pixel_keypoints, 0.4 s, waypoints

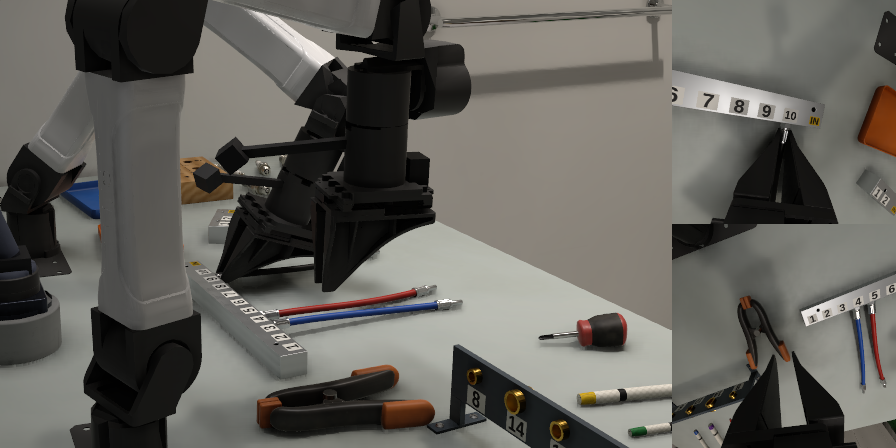R -10 48 1046, -4 96 29, -30 -29 91, 21. L -132 57 1337, -43 86 27, -45 -46 76, 10. Camera 1278, 2 -95 -30

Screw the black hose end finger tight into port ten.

R493389500496587498481564502 L428435504387564498393575503
